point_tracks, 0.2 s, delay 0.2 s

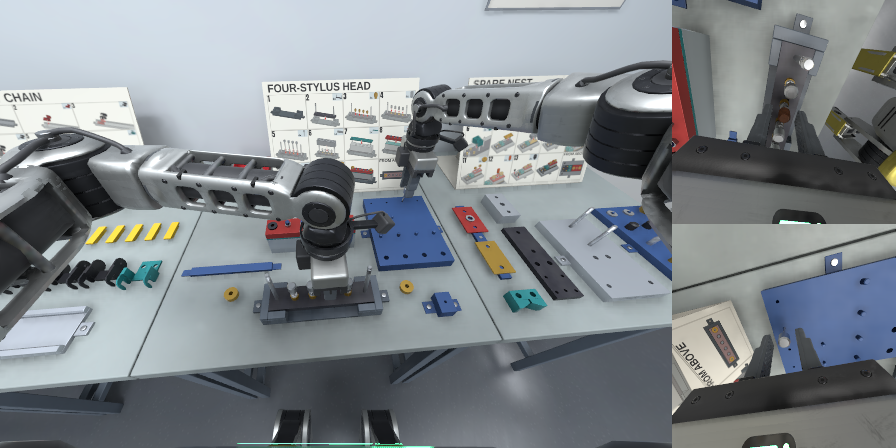R 188 -95 594, 0 67 74, 9 74 -67, 32. L -12 106 403, 0 67 75, 9 74 -66, 32. Base. Head 0 48. Camera 1310, 0 -67 -74
0: (418.5, 145.1, 0.505)
1: (403.1, 181.0, 0.611)
2: (409.0, 193.4, 0.577)
10: (326.3, 241.6, 0.313)
11: (329.4, 295.9, 0.385)
12: (327.4, 269.1, 0.420)
base: (0.000, 0.000, 0.000)
head: (0.001, 0.837)

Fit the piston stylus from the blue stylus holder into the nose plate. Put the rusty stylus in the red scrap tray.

0: (418.5, 144.9, 0.504)
1: (404.8, 184.5, 0.600)
2: (407.1, 189.3, 0.586)
10: (326.2, 241.5, 0.312)
11: (328.7, 287.2, 0.395)
12: (327.9, 276.7, 0.409)
head: (0.002, 0.836)
